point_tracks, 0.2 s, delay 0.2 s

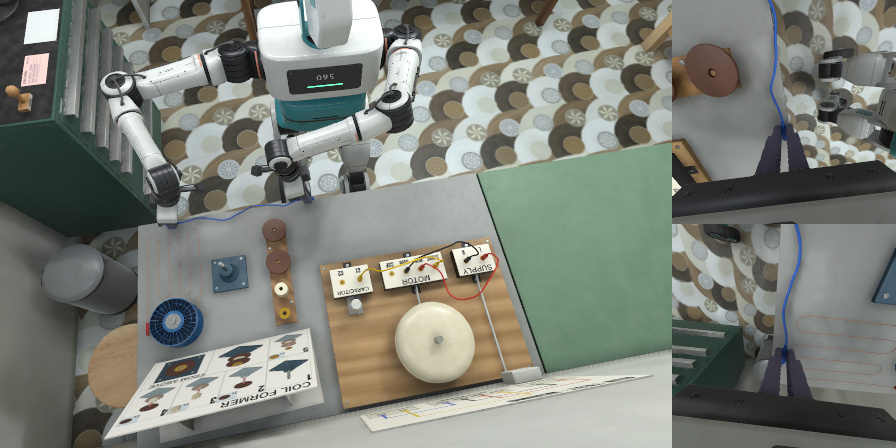R -487 -4 1181, -28 40 87, 14 92 -38, 10. L -88 -81 1216, 21 35 91, -17 -91 38, 10. Base. Camera 1135, 1 -37 -93
0: (167.5, 203.6, 1.076)
1: (171.0, 217.0, 1.187)
2: (170.8, 226.3, 1.175)
10: (294.2, 178.8, 1.106)
11: (305.4, 192.0, 1.222)
12: (306.8, 200.8, 1.210)
base: (0.000, 0.000, 0.000)

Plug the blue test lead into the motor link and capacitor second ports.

0: (157.1, 191.7, 1.023)
1: (171.7, 210.3, 1.135)
2: (170.8, 216.6, 1.126)
10: (310.5, 162.8, 1.059)
11: (312.3, 184.4, 1.170)
12: (314.0, 190.0, 1.161)
